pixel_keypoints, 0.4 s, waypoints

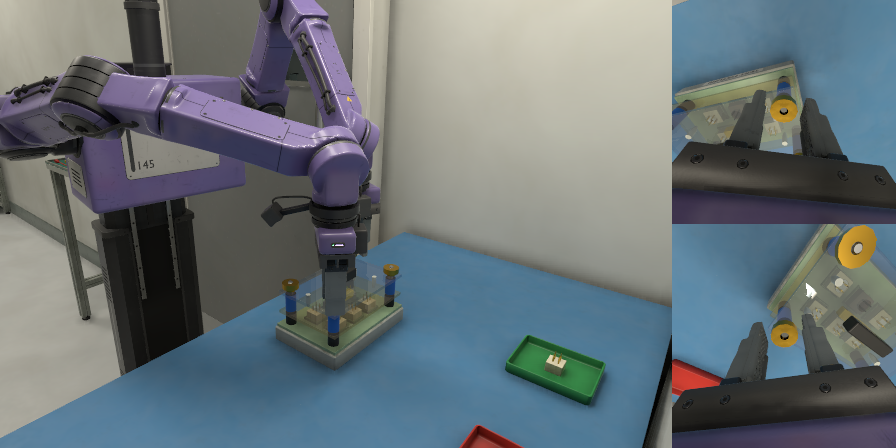R -4 112 689, -1 94 35, -11 -35 93, 39. L 26 49 858, -1 94 34, 90 -14 41, 39. Base. Camera 457, 1 -94 -35

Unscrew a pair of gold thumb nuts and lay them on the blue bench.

R497497501483619513510598490 L514445500527542472499533528 B500500500
